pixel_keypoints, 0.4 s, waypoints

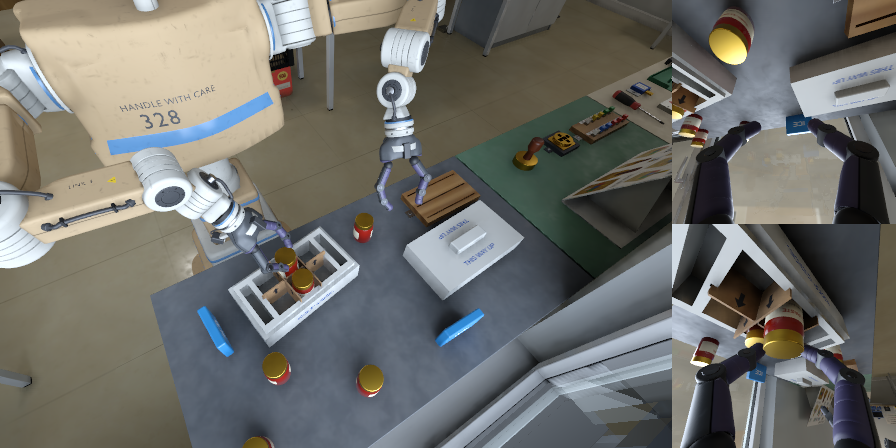R -111 68 706, 55 51 66, 6 -81 58, 40, tips 0 -29 146, 0 27 146. L 153 -51 729, 13 93 35, 96 -20 17, 55, tips 0 36 146, 0 -35 146. Base. Camera 741, 2 -57 -82

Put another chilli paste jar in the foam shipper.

R412515534449566537452541523t500512497i500482495 L563384501582459501549470500t500500500i500500500 B500500500
